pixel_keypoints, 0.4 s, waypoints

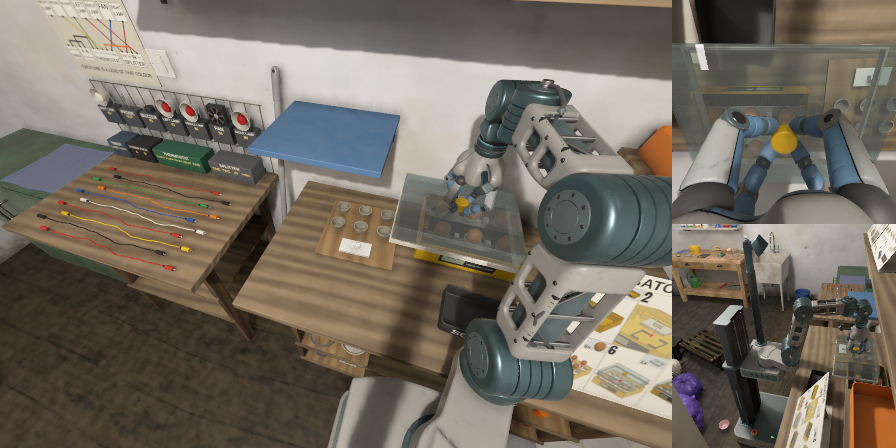R 321 -51 667, 1 64 76, -46 -68 58, 27, tips 0 -23 155, 23 0 156, 0 23 156, -23 0 155. Base. Head 18 48. Camera 1548, 0 -67 -74

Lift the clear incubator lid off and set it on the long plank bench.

R588442443579505453571492443t500519490i468500480m500469481r531500481 B500500500 E499500
